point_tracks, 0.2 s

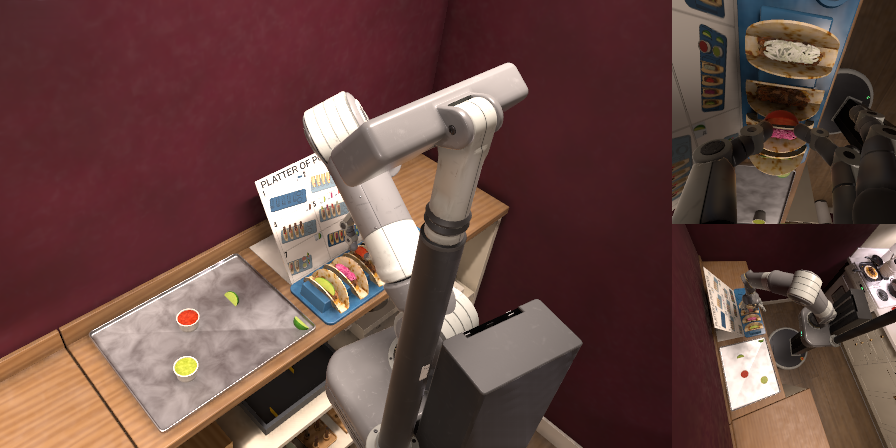R 67 66 1578, -14 79 59, 74 48 -47, 27, tips 0 -27 176, 30 94 176, 0 24 178, -30 100 175. Base. Camera 2083, 5 -74 -67
0: (368.1, 211.6, 1.507)
1: (353.6, 243.6, 1.589)
2: (367.1, 252.6, 1.567)
3: (0.000, -0.027, 0.176)
4: (0.030, 0.094, 0.176)
5: (0.000, 0.024, 0.178)
6: (-0.030, 0.100, 0.175)
base: (0.000, 0.000, 0.000)

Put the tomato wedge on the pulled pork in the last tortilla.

0: (372.0, 211.5, 1.516)
1: (359.4, 244.3, 1.596)
2: (368.1, 250.8, 1.580)
3: (0.000, -0.020, 0.174)
5: (0.000, 0.014, 0.175)
6: (-0.030, 0.100, 0.174)
